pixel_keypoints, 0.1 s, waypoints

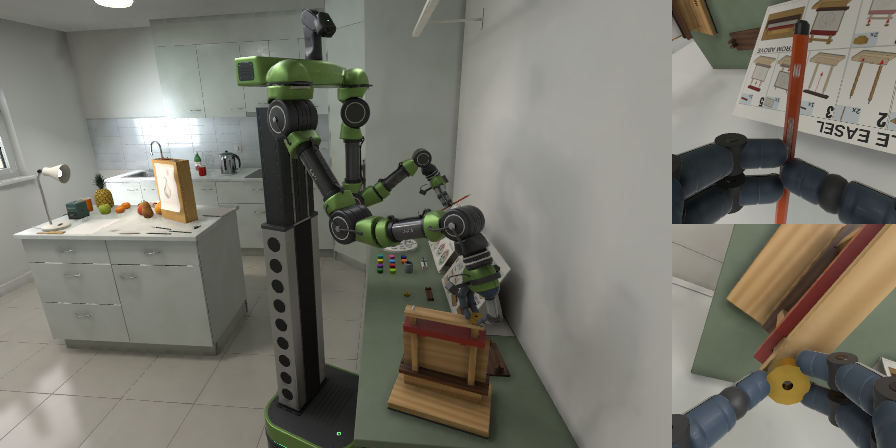R 334 219 876, 12 86 50, -38 -43 82, 15, tips 0 -16 144, 12 16 146, -12 16 146. L 467 -71 1509, 32 85 -41, 53 20 83, 0, tips 0 7 128, 12 -7 130, -12 -7 130. Base. Camera 1618, -3 -95 -32

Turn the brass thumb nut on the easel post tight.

R643576500642639506636631493t500528484i500478490m500478490 L600437500613473500612472500t500492498i500518482m500518482 B500500500
